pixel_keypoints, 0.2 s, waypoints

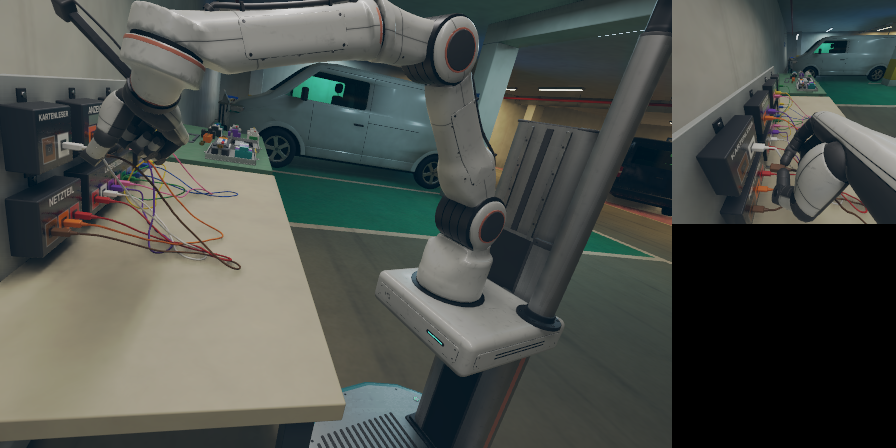R -397 -112 598, -73 62 28, 0 -41 91, 0, tips 23 50 154, 26 77 158, 9 65 89, -15 62 79, -32 60 72. Base. Camera 1210, 18 -93 -31

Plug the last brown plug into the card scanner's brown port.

R298324500253402497260398497t503519491i504480487m500500500r500500500l501500500 B500500500
